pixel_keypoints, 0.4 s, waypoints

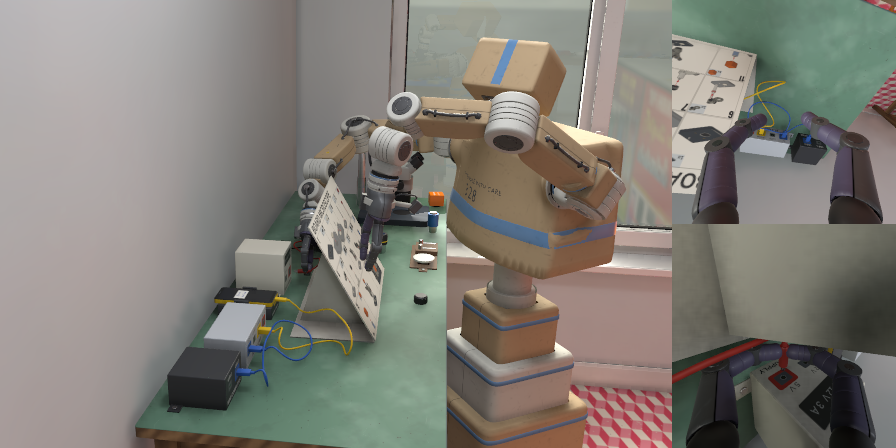R -80 131 1923, -8 91 -42, -8 -42 -90, 3, tips 0 -10 128, 0 10 129. L 62 70 1497, -19 94 29, 15 32 -93, 40, tips 0 28 146, 0 -28 147. Base. Camera 785, 1 -94 -33

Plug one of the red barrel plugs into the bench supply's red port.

R472511499468574498467572501t500519486i500470474 L541466500532559498527541502t500500500i500500500 B500500500
